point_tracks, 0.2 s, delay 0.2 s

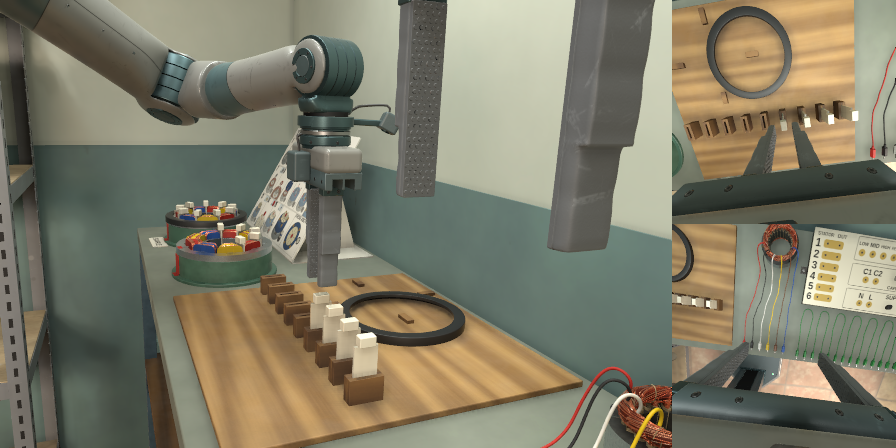R 78 -15 295, -3 98 21, 37 21 -91, 128. L -19 63 718, -3 98 21, 37 21 -91, 30. Base. Camera 331, 3 -98 -21
0: (500.5, -46.6, 0.270)
1: (411.7, 176.0, 0.363)
2: (587.0, 223.2, 0.228)
10: (323.1, 180.4, 0.693)
11: (327.7, 277.0, 0.696)
12: (314.4, 266.1, 0.741)
base: (0.000, 0.000, 0.000)

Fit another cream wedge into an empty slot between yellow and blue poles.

0: (500.0, -46.8, 0.270)
1: (411.5, 175.9, 0.362)
2: (586.8, 222.9, 0.228)
10: (321.2, 191.7, 0.695)
11: (326.2, 287.9, 0.699)
12: (313.3, 276.2, 0.744)
